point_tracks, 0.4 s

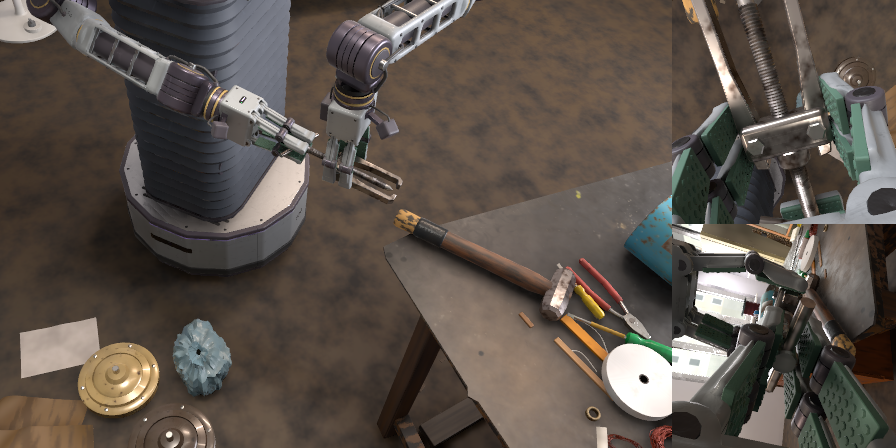R -65 -139 1124, 90 44 -3, -24 56 79, 13. L 16 -106 1113, -8 63 77, -38 70 -61, 60. Camera 996, 10 -62 -78
0: (237.6, 114.7, 1.127)
1: (300.3, 137.9, 1.111)
2: (296.6, 150.1, 1.137)
10: (351.0, 109.5, 1.020)
11: (335.7, 177.4, 1.088)
12: (352.5, 148.3, 1.137)

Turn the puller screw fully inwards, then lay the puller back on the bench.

0: (237.7, 114.6, 1.127)
1: (299.4, 140.6, 1.115)
2: (297.5, 147.5, 1.131)
10: (351.0, 108.7, 1.019)
11: (336.8, 174.8, 1.090)
12: (351.5, 149.3, 1.133)
